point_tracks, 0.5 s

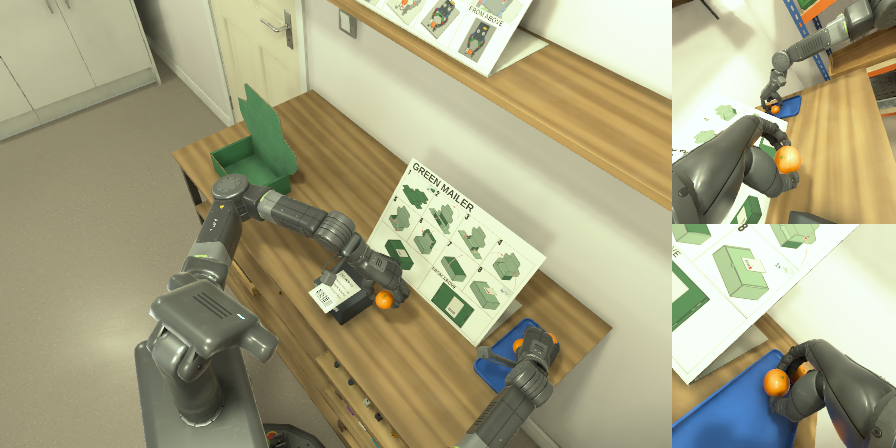R 468 306 1145, 19 38 91, 51 -83 24, 36, tips 15 19 124, 24 72 125, 6 69 125, -10 40 59, -21 39 54. L 115 176 1089, 13 66 74, -93 -18 33, 37, tips 15 -20 124, 24 -71 125, 6 -71 125, -10 -43 56, -22 -42 51. Base. Camera 1932, 0 -63 -78
0: (534.1, 339.7, 1.036)
1: (519.5, 356.9, 1.138)
2: (528.9, 336.8, 1.152)
3: (0.015, 0.019, 0.124)
4: (0.024, 0.072, 0.125)
5: (0.006, 0.069, 0.125)
6: (-0.010, 0.040, 0.059)
7: (-0.021, 0.039, 0.054)
10: (381.0, 267.5, 1.001)
11: (372.6, 295.0, 1.099)
12: (395.8, 300.6, 1.080)
13: (0.015, -0.020, 0.124)
14: (0.024, -0.071, 0.125)
15: (0.006, -0.071, 0.125)
16: (-0.010, -0.043, 0.056)
17: (-0.022, -0.042, 0.051)
base: (0.000, 0.000, 0.000)

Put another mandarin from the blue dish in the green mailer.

0: (538.0, 331.9, 0.984)
1: (523.7, 347.9, 1.088)
2: (530.8, 332.5, 1.098)
3: (0.015, 0.028, 0.123)
4: (0.023, 0.067, 0.124)
5: (0.006, 0.064, 0.123)
6: (-0.010, 0.041, 0.057)
7: (-0.021, 0.040, 0.052)
10: (381.0, 267.5, 1.001)
11: (375.5, 295.7, 1.096)
12: (392.7, 299.8, 1.082)
13: (0.015, -0.030, 0.122)
14: (0.023, -0.067, 0.124)
15: (0.006, -0.066, 0.123)
17: (-0.021, -0.041, 0.052)
